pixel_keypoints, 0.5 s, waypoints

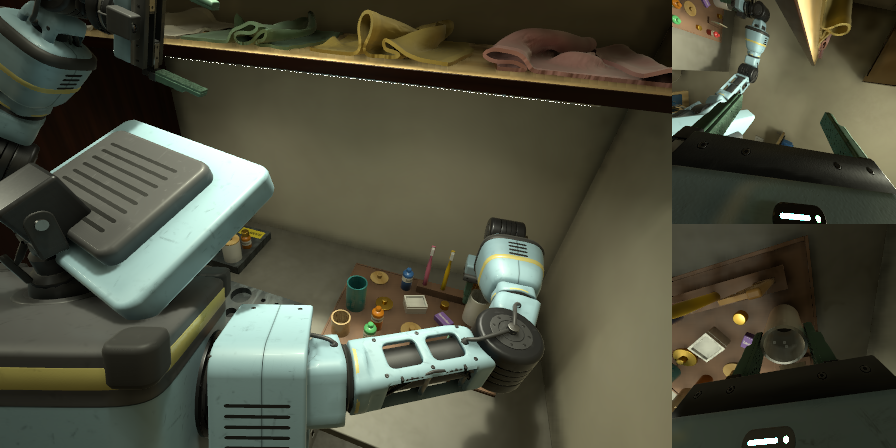R 360 195 885, -3 82 57, 93 23 -28, 54. L -192 -250 505, 91 40 2, 34 -75 -57, 110. Base. Camera 734, 3 -82 -57

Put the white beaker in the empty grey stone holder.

R636523460610577462638587464 L289187499 B500500500
